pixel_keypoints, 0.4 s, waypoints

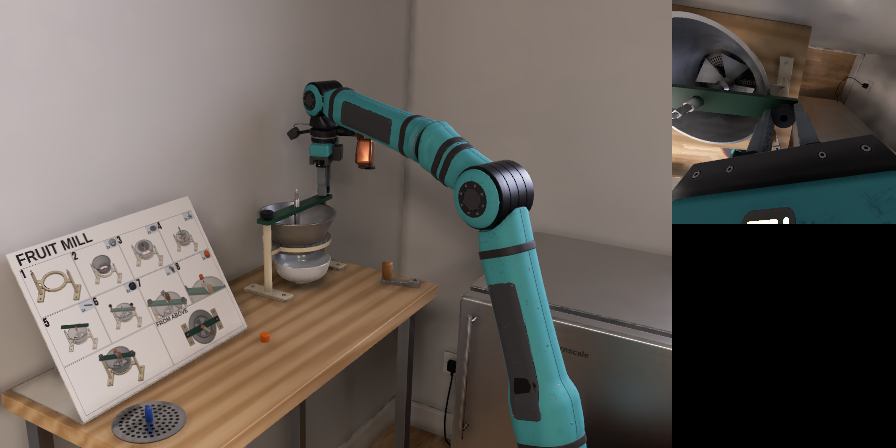R -30 -87 1821, -1 95 31, 21 -30 93, 28. Camera 689, 1 -95 -31

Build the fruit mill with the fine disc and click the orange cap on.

R487376500488451497486442503
